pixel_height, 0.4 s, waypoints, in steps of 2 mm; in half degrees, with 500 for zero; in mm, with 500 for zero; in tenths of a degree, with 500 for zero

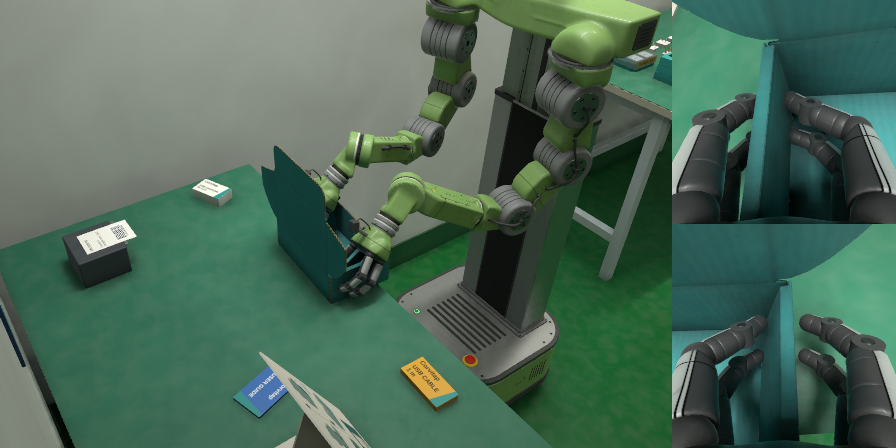R -98 992 1244, -65 64 -41, -53 1 85, 28, tips 18 -22 147, 18 22 147, -18 22 147, -18 -28 148. L 28 1003 1050, -54 63 -55, -55 23 80, 3, tips 19 6 142, 18 -13 145, -18 -8 144, -18 12 141. Base. Camera 1830, 1 62 79, 100 -1 0

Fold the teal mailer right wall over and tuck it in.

R291239402501500500499t500500500i500500500m500500500r500510498 L345295402499501498498t499483490i500536477m500532478r500475488 B500500500
